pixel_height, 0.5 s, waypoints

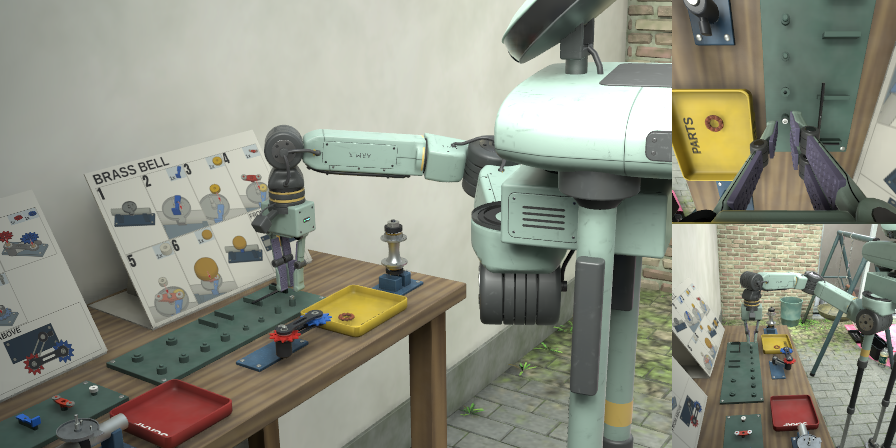R -106 616 1619, 0 100 0, -79 0 61, 15. Camera 675, -1 30 95, 100 4 0

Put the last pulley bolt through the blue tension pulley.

R292281053500499500500
